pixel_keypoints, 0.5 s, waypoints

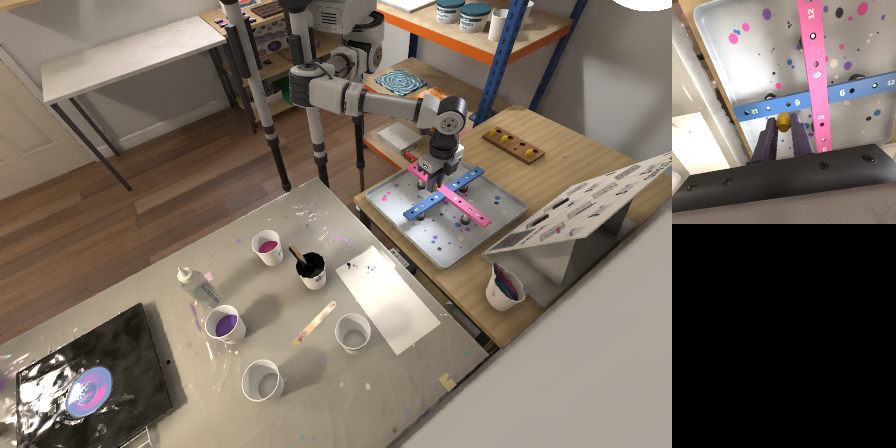R 278 -110 862, 9 60 80, 82 -50 28, 19. Base. Camera 774, -9 -60 -79

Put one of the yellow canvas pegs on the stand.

R582422501575471503581466497 B500500500
